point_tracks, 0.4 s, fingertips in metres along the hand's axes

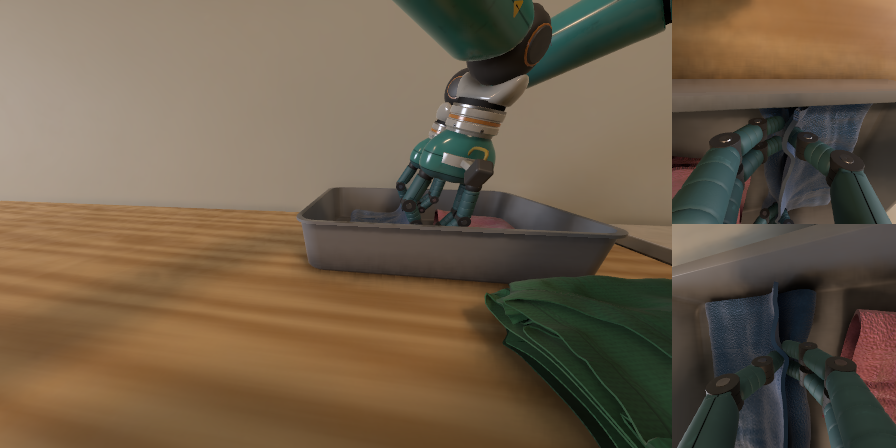R 169 -42 537, -26 81 54, 94 33 -5, 0, tips 0 -8 147, 12 5 148, -12 6 148. L 140 12 367, -17 85 50, -97 -24 8, 0, tips 0 10 147, 12 -8 148, -12 -7 148. Base. Head -9 17. Camera 180, 0 -95 -30
0: (434.6, 153.7, 0.473)
1: (405.0, 203.1, 0.538)
2: (413.4, 206.0, 0.537)
3 thumb: (0.000, -0.008, 0.147)
4 index: (0.012, 0.005, 0.148)
5 middle: (-0.012, 0.006, 0.148)
10: (458.1, 153.4, 0.307)
11: (418.5, 228.8, 0.368)
12: (431.6, 232.0, 0.366)
13 thumb: (0.000, 0.010, 0.147)
14 index: (0.012, -0.008, 0.148)
15 middle: (-0.012, -0.007, 0.148)
base: (0.000, 0.000, 0.000)
head: (-0.148, 0.302)

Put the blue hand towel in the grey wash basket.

0: (437.4, 158.6, 0.474)
1: (405.9, 206.4, 0.539)
2: (414.3, 209.6, 0.539)
3 thumb: (0.000, 0.009, 0.138)
4 index: (0.012, -0.008, 0.141)
5 middle: (-0.012, -0.008, 0.142)
10: (460.9, 159.4, 0.309)
11: (419.4, 233.1, 0.370)
12: (432.1, 236.5, 0.368)
13 thumb: (0.000, -0.008, 0.139)
14 index: (0.012, 0.006, 0.142)
15 middle: (-0.012, 0.006, 0.142)
head: (-0.147, 0.303)
